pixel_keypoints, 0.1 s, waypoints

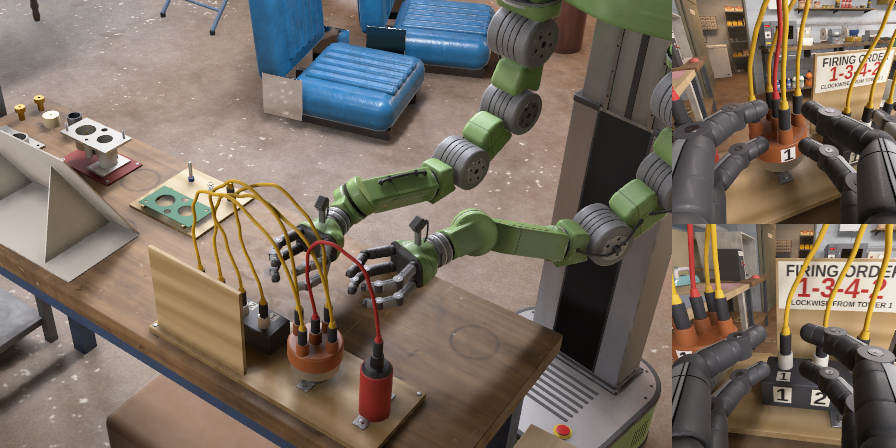R -87 88 1664, -51 54 -67, -86 -33 38, 27, tips 18 -22 147, 18 22 147, -18 21 147, -18 -21 147. L 44 107 1577, -83 37 -43, -56 -45 70, 27, tips 19 21 147, 18 -21 146, -18 -21 147, -18 21 147. Base. Camera 1192, 1 -80 -60

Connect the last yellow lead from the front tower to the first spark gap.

R501436496491528517449498520t500478500i500522500m500522500r500478500 L596483498535540525566569504t500522500i500479500m500478500r500521500 B500500500
